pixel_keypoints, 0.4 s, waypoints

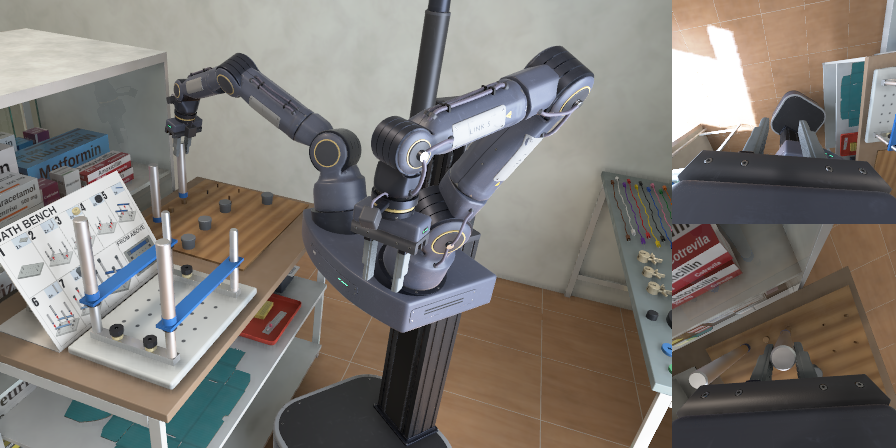R -517 -244 1811, -26 77 58, 63 -32 71, 28. L 75 85 867, -8 88 47, -83 -32 45, 42. Base. Camera 1618, 8 -88 -47

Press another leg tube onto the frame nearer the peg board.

R344330413338382421343380411 L555479499529568499562589499 B500500500
